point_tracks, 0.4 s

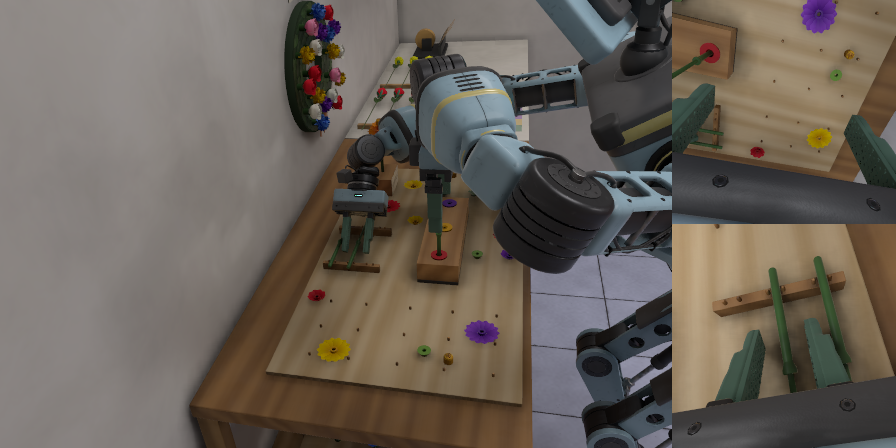R 42 49 1265, -11 98 -19, -96 -6 27, 35. L 169 -31 971, 10 84 53, -26 54 -80, 110. Base. Camera 1545, -10 -84 -53
0: (360.6, 191.4, 1.288)
1: (367.5, 246.9, 1.258)
2: (342.4, 245.2, 1.273)
10: (438.3, 136.3, 0.907)
11: (434.0, 225.7, 0.919)
12: (443.7, 184.6, 1.023)
base: (0.000, 0.000, 0.000)

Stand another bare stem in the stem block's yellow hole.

0: (360.9, 192.2, 1.289)
1: (361.2, 247.3, 1.263)
2: (349.2, 246.5, 1.270)
